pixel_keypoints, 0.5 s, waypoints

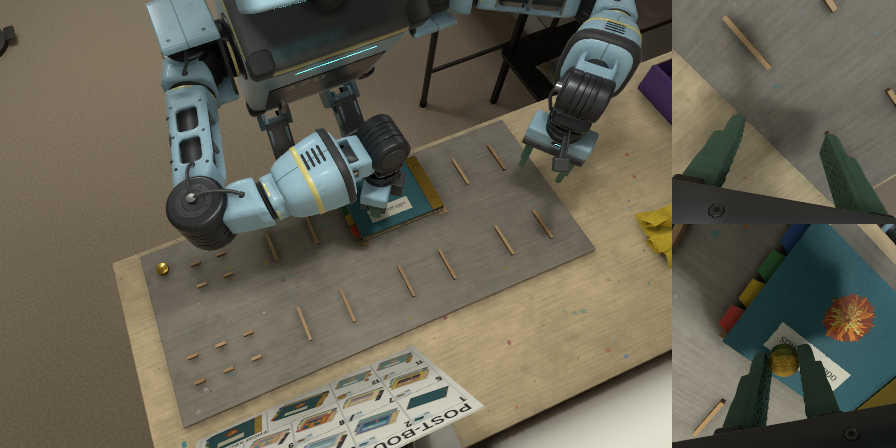R 82 -37 1001, 3 45 89, 26 -87 43, 24. L 404 -110 984, 5 45 89, -85 -44 27, 64. Base. Camera 954, -4 -45 -89

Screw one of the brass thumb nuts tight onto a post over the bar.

R589400526582456528581443518 L725359500683402500724428500 B500500500
